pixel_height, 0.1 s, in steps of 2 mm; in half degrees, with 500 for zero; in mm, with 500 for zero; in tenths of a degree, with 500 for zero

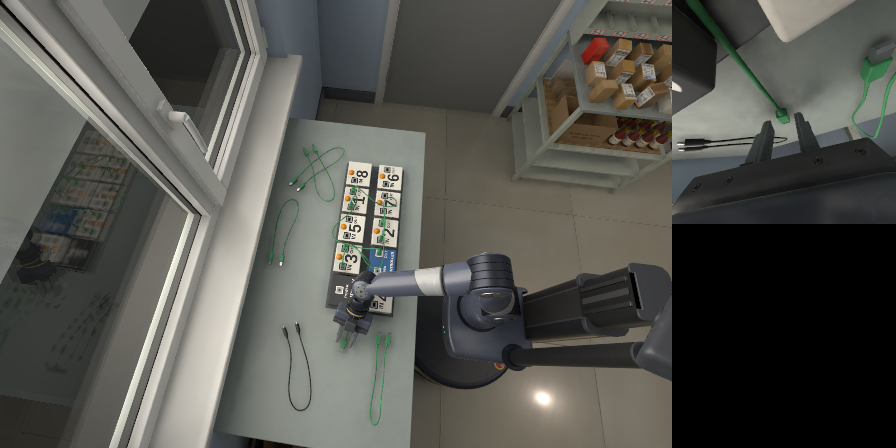R 21 1129 59, -27 72 -64, 92 0 -39, 32. Base. Camera 1935, -1 93 38, 100 1 0

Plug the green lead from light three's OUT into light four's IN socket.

R343341398500500500500
